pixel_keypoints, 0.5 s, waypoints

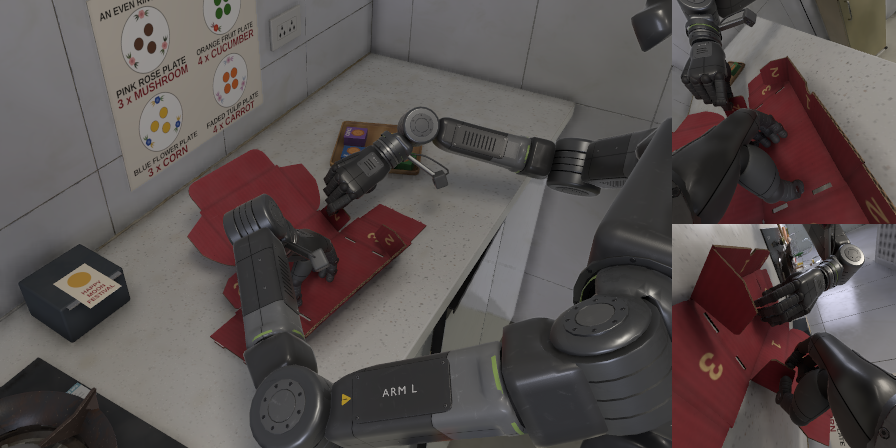R -6 -24 1214, -58 57 58, -52 30 -80, 0, tips 17 42 104, 19 56 107, 7 45 63, -10 42 56, -22 41 51. L -39 106 1096, 0 78 63, -61 50 -62, 64, tips 15 -7 124, 21 -87 126, 4 -87 125, -13 -87 121, -28 -89 109. Base. Camera 777, 0 -79 -62

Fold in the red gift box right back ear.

R553440491512493488508499488t504513492i503486491m500499501r500501499l501499501 L475521510459624505492582509t499500501i499500499m499490502r500499500 B500500500
